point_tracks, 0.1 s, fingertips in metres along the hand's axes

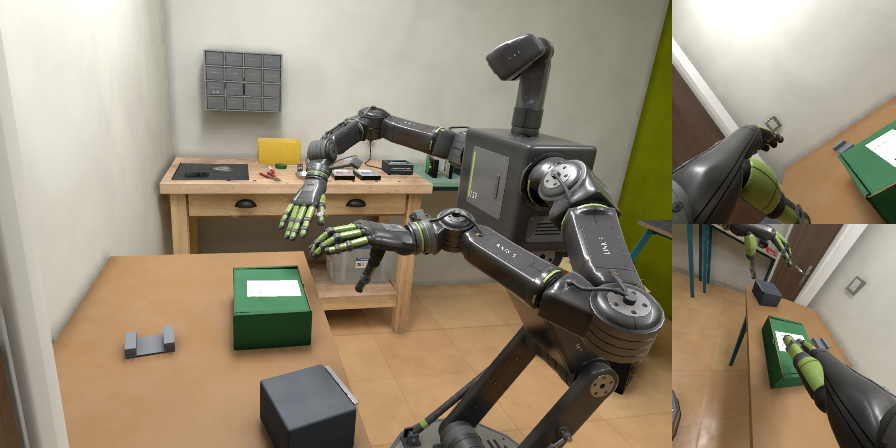R -51 24 1186, 5 97 24, -37 24 -90, 30, tips 56 104 74, 27 144 97, 4 154 102, -17 140 104, -40 123 85. L 5 79 843, -70 71 9, 68 63 38, 96, tips 15 12 123, 21 -106 124, 4 -107 125, -13 -107 121, -28 -103 103. Base. Camera 547, 5 -95 -32
0: (312.1, 186.0, 1.156)
1: (318.7, 230.1, 1.208)
2: (310.7, 235.2, 1.163)
3 thumb: (0.056, 0.104, 0.074)
4 index: (0.027, 0.144, 0.097)
5 middle: (0.004, 0.154, 0.102)
6 ring: (-0.017, 0.140, 0.104)
7 little: (-0.040, 0.123, 0.085)
10: (385.0, 219.7, 0.832)
11: (359.2, 285.2, 0.865)
12: (315.5, 247.2, 0.822)
13 thumb: (0.015, 0.012, 0.123)
14 index: (0.021, -0.106, 0.124)
15 middle: (0.004, -0.107, 0.125)
16 ring: (-0.013, -0.107, 0.121)
17 little: (-0.028, -0.103, 0.103)
base: (0.000, 0.000, 0.000)

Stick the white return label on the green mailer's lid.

0: (317.6, 175.6, 1.184)
1: (325.4, 219.0, 1.235)
2: (316.4, 223.7, 1.193)
5 middle: (0.005, 0.153, 0.102)
6 ring: (-0.018, 0.145, 0.098)
10: (384.8, 219.6, 0.832)
11: (359.1, 285.1, 0.865)
12: (315.3, 247.2, 0.822)
15 middle: (0.004, -0.107, 0.126)
16 ring: (-0.013, -0.107, 0.122)
17 little: (-0.029, -0.104, 0.102)
